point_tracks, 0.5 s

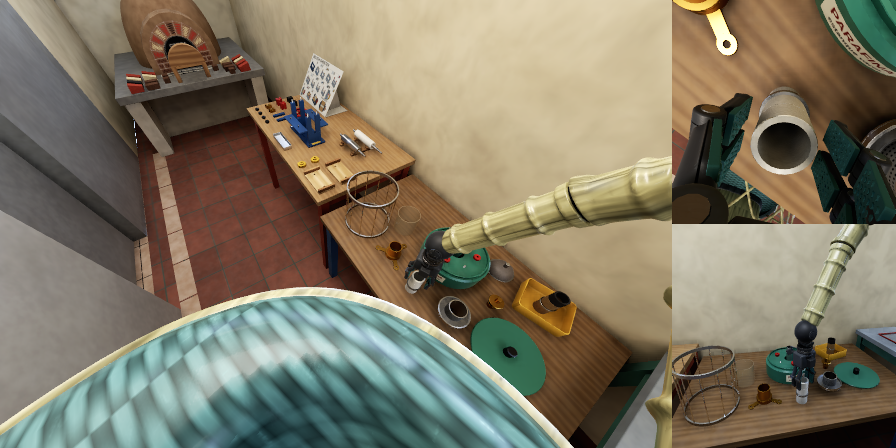R 318 205 865, 0 61 79, 85 42 -32, 66. Base. Camera 1621, 0 -61 -79
0: (427.7, 261.4, 0.770)
1: (406.9, 270.7, 0.878)
2: (428.3, 281.8, 0.851)
base: (0.000, 0.000, 0.000)

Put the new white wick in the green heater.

0: (425.9, 263.7, 0.784)
1: (405.6, 272.6, 0.893)
2: (426.6, 283.6, 0.865)
